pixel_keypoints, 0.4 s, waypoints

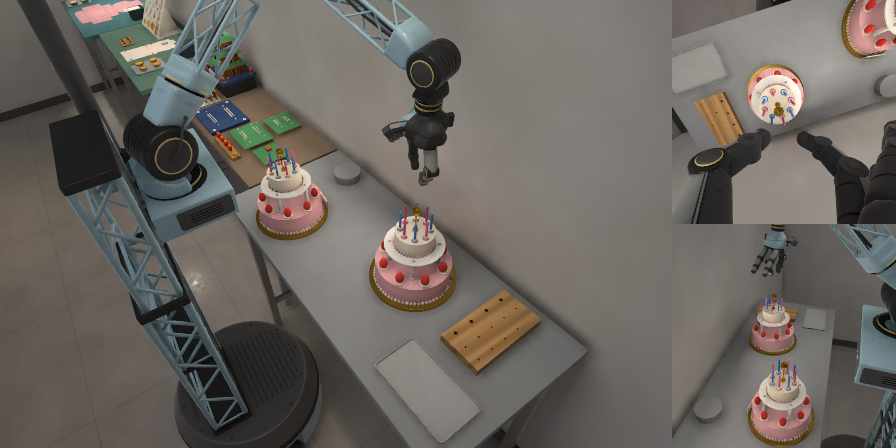R 207 -135 1067, 5 65 76, -24 -73 64, 34, tips 0 -30 176, 30 124 157, 0 28 179, -30 125 157. Camera 1075, -8 -72 -69

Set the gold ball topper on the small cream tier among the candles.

done
